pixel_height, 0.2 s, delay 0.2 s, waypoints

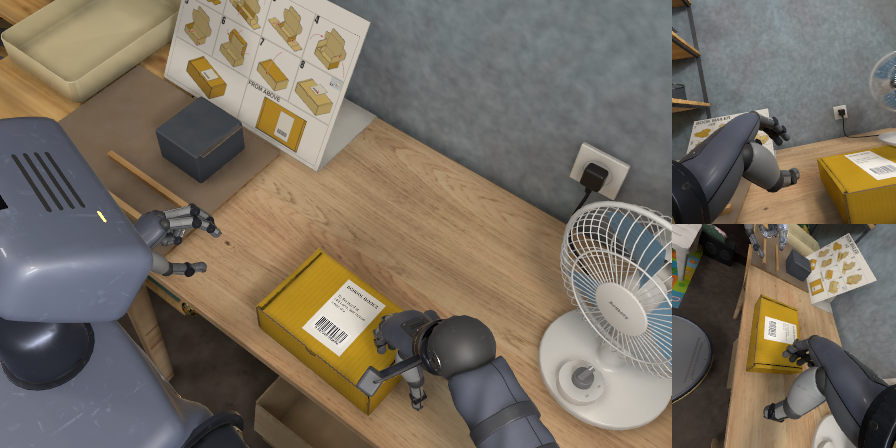R 93 949 458, 4 99 -10, -40 10 91, 80, tips 15 -1 125, 21 95 125, 4 94 125, -12 95 122, -28 95 107. L -194 953 664, 81 56 20, -33 71 -63, 45, tips 15 -17 124, 24 -76 125, 6 -77 125, -10 -40 66, -21 -39 60. Base. Camera 1116, 0 80 60, 100 -1 0

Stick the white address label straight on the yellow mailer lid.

R400372166500502500501t500500500i500500500m500501500r500500500l500501500 L204248164500501500499t500500500i500501500m500500500r500499500l500500500 B500500500
